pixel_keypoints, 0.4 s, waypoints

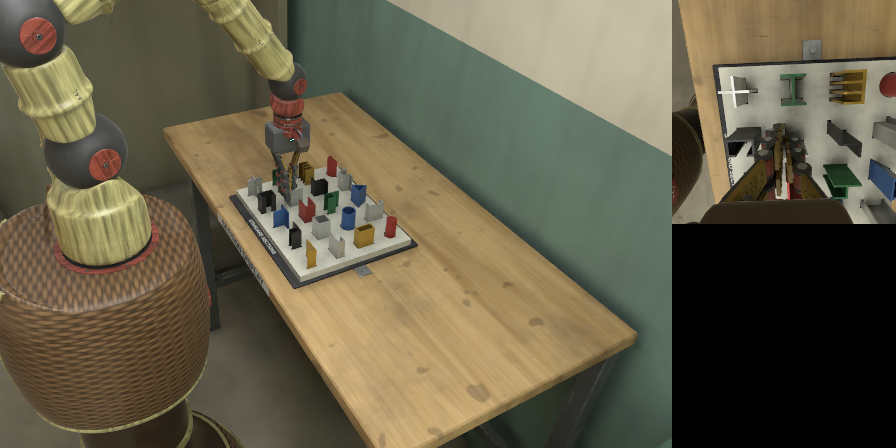R -114 -80 1431, -5 79 61, 87 -27 41, 2. Base. Camera 876, 4 -79 -61

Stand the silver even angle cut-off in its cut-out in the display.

R451384501444452499458447503 B500500500
